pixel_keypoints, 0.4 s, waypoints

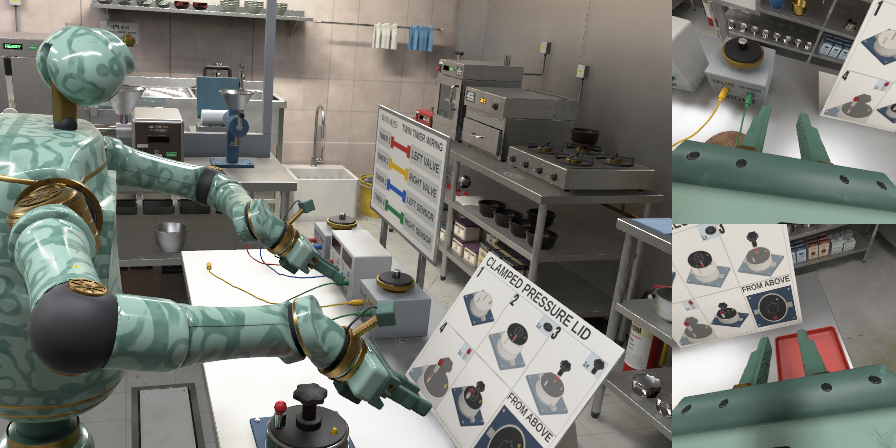R 110 242 995, 75 52 40, 28 31 -91, 34. L -2 103 1472, 76 52 39, 27 30 -92, 34. Base. Camera 708, 7 -95 -29

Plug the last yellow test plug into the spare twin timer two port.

R514701500 L420528548466562572452551564 B500500500
